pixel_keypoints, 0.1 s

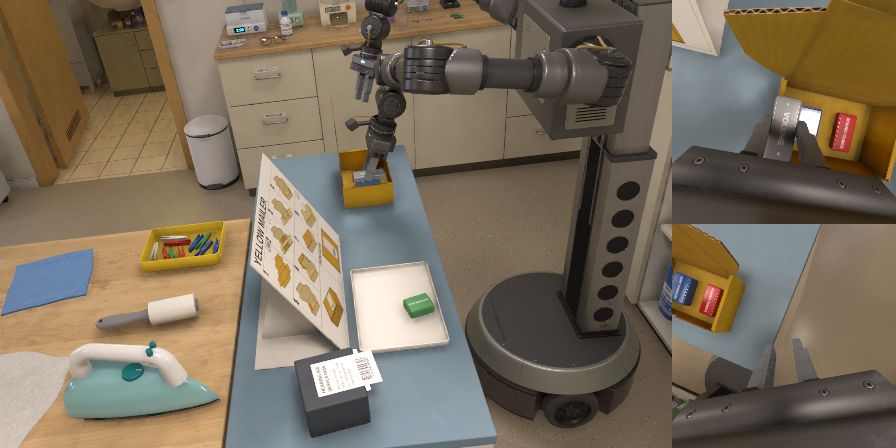R 81 -397 1848, -18 91 37, -60 -40 69, 25. L 85 -138 1582, -24 81 53, -5 -56 83, 35. Base. Camera 882, -11 -82 -56

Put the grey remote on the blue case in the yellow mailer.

R532251500 L541351525528403522529415527 B500500500
